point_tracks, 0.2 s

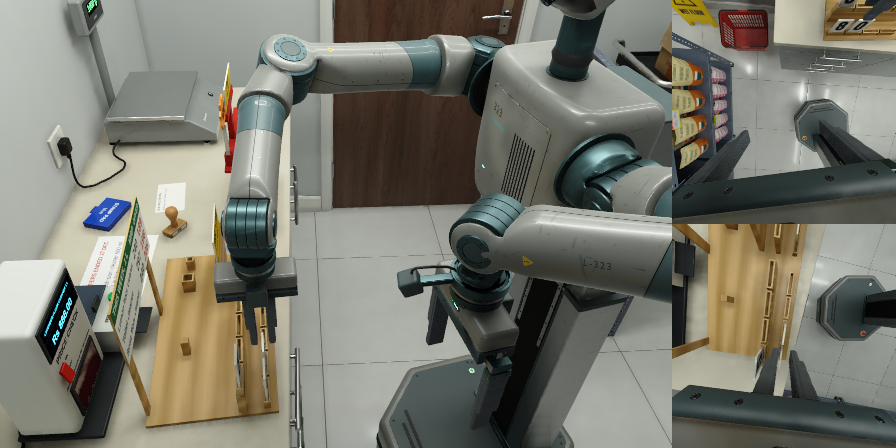R -129 196 990, -1 76 65, 99 -8 11, 20. L 165 208 770, -1 76 64, -27 -62 73, 128. Base. Camera 937, 1 -77 -64
0: (256.4, 287.3, 0.912)
1: (250.7, 335.0, 0.988)
2: (273.3, 332.7, 0.992)
10: (468.9, 317.2, 0.692)
11: (433.0, 333.2, 0.824)
12: (479.6, 421.9, 0.715)
base: (0.000, 0.000, 0.000)

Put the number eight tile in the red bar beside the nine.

0: (257.0, 311.7, 0.905)
1: (250.6, 358.1, 0.980)
2: (273.4, 355.8, 0.985)
10: (468.9, 316.9, 0.693)
11: (433.0, 333.0, 0.824)
12: (479.5, 421.6, 0.716)
